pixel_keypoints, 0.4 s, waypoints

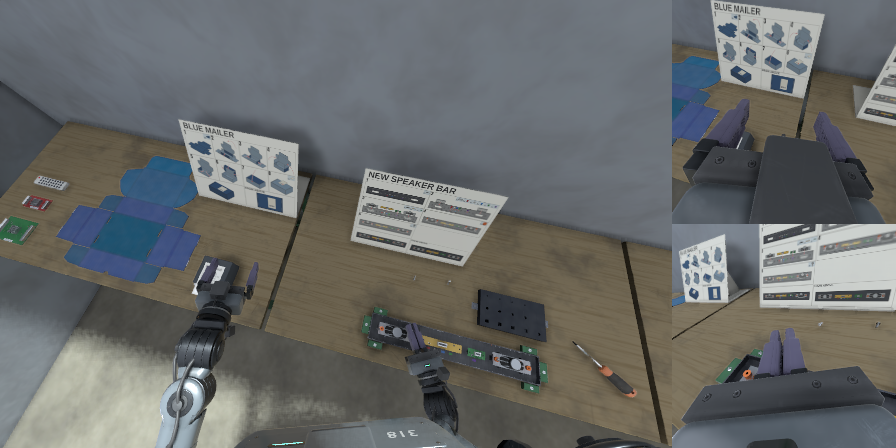R 244 335 778, -21 -83 52, 98 -20 8, 8. L -266 113 638, 0 -65 76, 99 13 10, 94. Base. Head -4 68. Camera 945, 0 -37 -93

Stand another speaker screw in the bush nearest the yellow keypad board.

R589716500572654501577652500 L382623501421564501377557501 B442509539
